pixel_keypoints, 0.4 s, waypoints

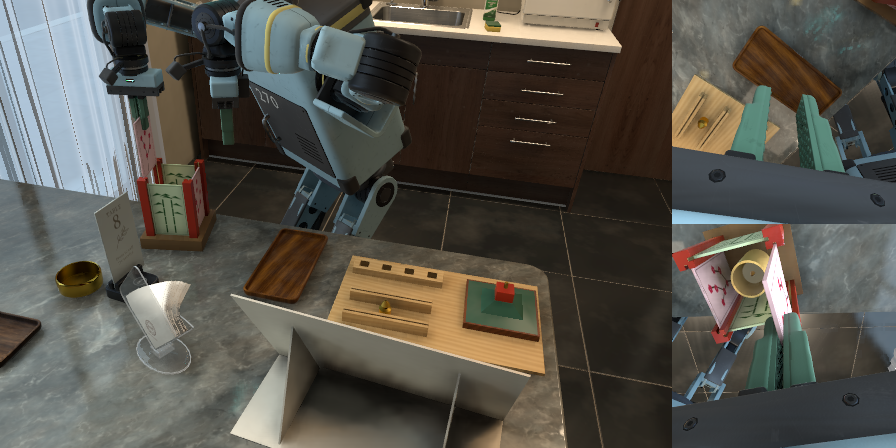R -438 -227 1249, -3 84 54, -100 -5 3, 2. L -207 -171 1062, -3 85 53, -19 -53 83, 22. Base. Camera 783, 3 -85 -53

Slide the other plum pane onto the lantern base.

R304323534315396533309396533 L387274500392359502392373498 B500500500
